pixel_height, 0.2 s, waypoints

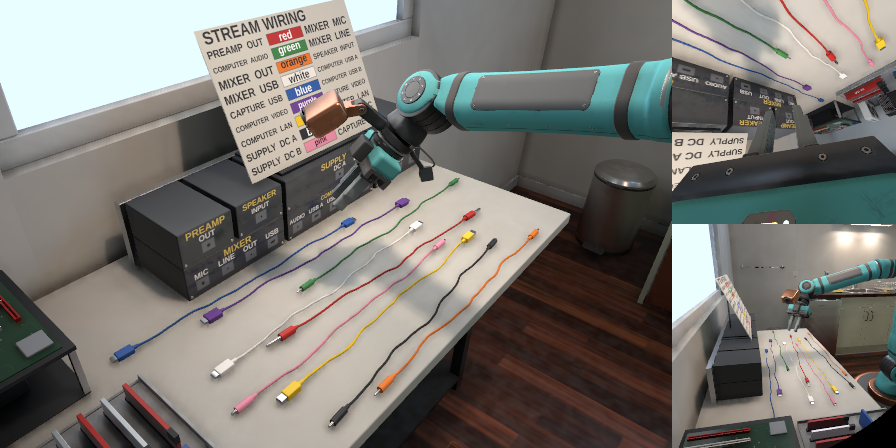R 10 484 810, -64 76 -8, 13 0 -99, 26. Camera 677, 0 56 83, 100 0 0

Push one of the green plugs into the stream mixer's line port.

R334210163499477506500
